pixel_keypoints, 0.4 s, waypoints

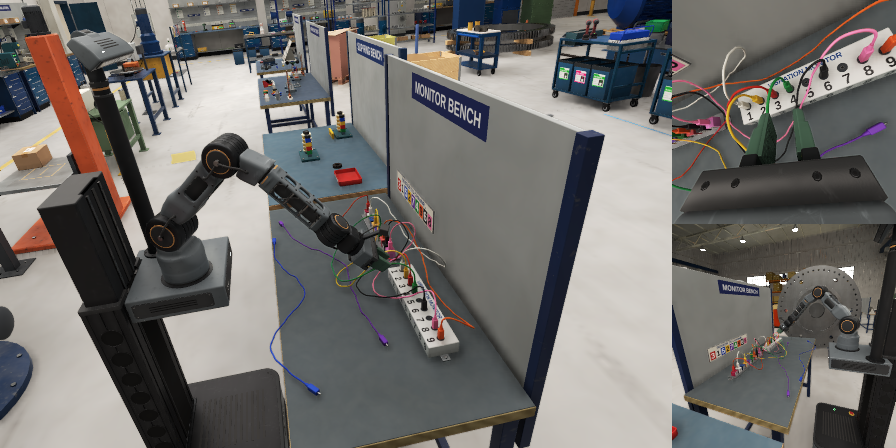R 136 109 1186, 76 49 42, 3 63 -78, 24. Base. Camera 853, -8 -87 -49

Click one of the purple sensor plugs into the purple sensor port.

R484491547511509556509528567 B500500500
